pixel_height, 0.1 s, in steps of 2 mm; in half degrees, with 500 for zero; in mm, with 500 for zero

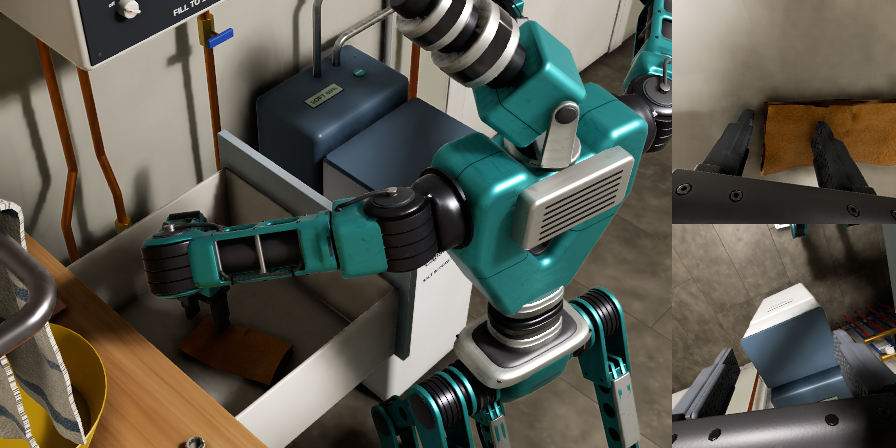R 263 1023 1413, 0 100 0, -84 0 -54, 94. L -222 1373 1135, 8 99 -6, 83 -10 -55, 58. Camera 2041, 0 71 71, 100 0 0

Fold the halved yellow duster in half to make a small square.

R484063509 L207319330501500500500
